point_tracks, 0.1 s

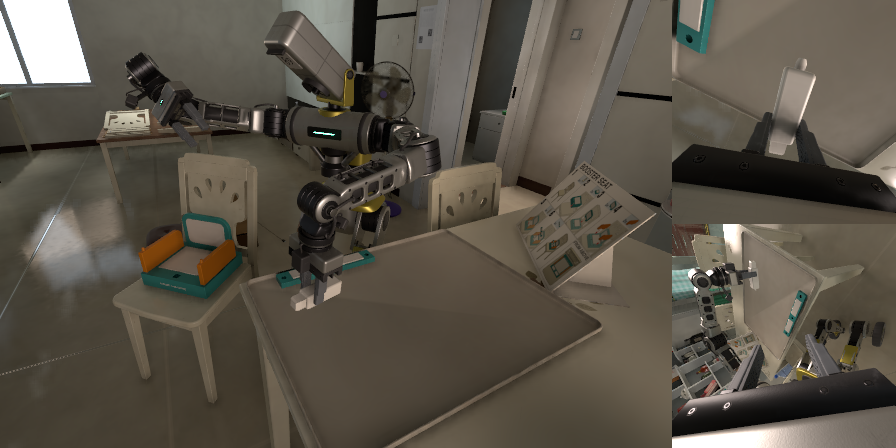R -356 -230 879, 63 77 6, -65 49 58, 58. L -49 141 711, -9 86 50, 66 43 -62, 33. Base. Camera 1335, 2 -89 -46
0: (165.0, 95.7, 0.872)
1: (202.6, 123.0, 0.856)
2: (189.7, 142.6, 0.902)
10: (314.8, 243.0, 0.651)
11: (319.2, 298.5, 0.695)
12: (303.4, 284.4, 0.728)
base: (0.000, 0.000, 0.000)

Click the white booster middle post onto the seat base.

0: (167.1, 98.6, 0.872)
1: (204.7, 125.9, 0.857)
2: (191.7, 145.3, 0.902)
10: (309.0, 230.9, 0.670)
11: (309.5, 281.9, 0.725)
12: (293.8, 272.2, 0.742)
